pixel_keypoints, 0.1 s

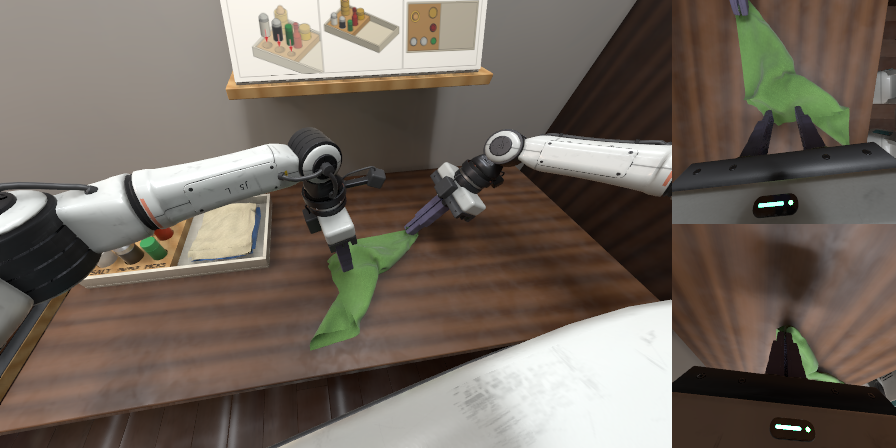R 193 11 621, -49 59 64, 16 79 -60, 2. L 16 70 528, 18 63 75, 30 69 -65, 41. Base. Head -19 49. Camera 1305, 0 -66 -75

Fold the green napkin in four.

R611459500574502496576508503 L503503520517570518507538516 B500500500 E501500
